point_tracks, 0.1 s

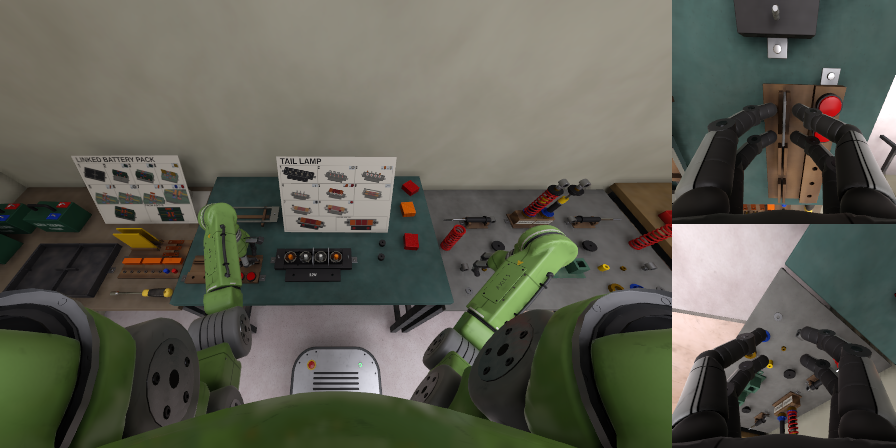R 474 162 714, 11 45 89, -63 -66 41, 37, tips 18 -27 147, 18 27 147, -18 27 147, -18 -27 147. L -318 122 836, 0 55 84, 1 84 -55, 16, tips 19 16 146, 18 -16 147, -18 -16 146, -18 16 146. Base. Head 0 57. Camera 814, 0 -54 -84
0: (510.2, 264.2, 0.608)
1: (497.0, 282.5, 0.703)
2: (480.2, 268.5, 0.726)
3: (0.018, -0.027, 0.147)
4: (0.018, 0.027, 0.147)
5: (-0.018, 0.027, 0.147)
6: (-0.018, -0.027, 0.147)
10: (234.8, 240.7, 0.735)
11: (245.9, 261.3, 0.826)
12: (247.9, 252.2, 0.846)
13: (0.019, 0.016, 0.146)
14: (0.018, -0.016, 0.147)
15: (-0.018, -0.016, 0.146)
16: (-0.018, 0.016, 0.146)
base: (0.000, 0.000, 0.000)
head: (-0.001, 0.993)

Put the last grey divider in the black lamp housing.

0: (510.2, 264.2, 0.608)
1: (496.9, 282.5, 0.703)
2: (480.3, 268.6, 0.726)
4: (0.018, 0.026, 0.147)
10: (234.8, 240.7, 0.735)
11: (246.1, 260.2, 0.828)
12: (247.7, 253.2, 0.843)
13: (0.019, 0.012, 0.146)
14: (0.018, -0.011, 0.147)
15: (-0.018, -0.012, 0.146)
16: (-0.018, 0.011, 0.146)
head: (0.000, 0.991)
